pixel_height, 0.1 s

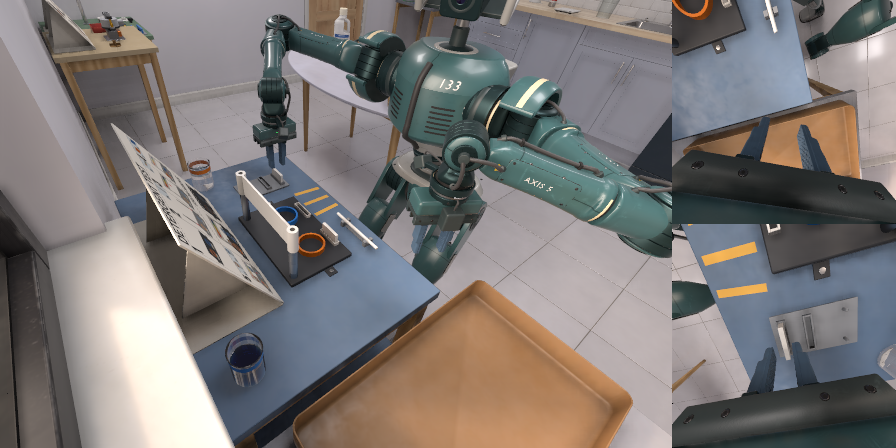R -140 529 848, 0 100 1, -80 0 -60, 24. L 205 437 438, -1 100 0, 99 1 13, 40. Base. Camera 599, 4 67 74, 100 -7 0

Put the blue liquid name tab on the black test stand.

R276162065 L428244163 B500500500
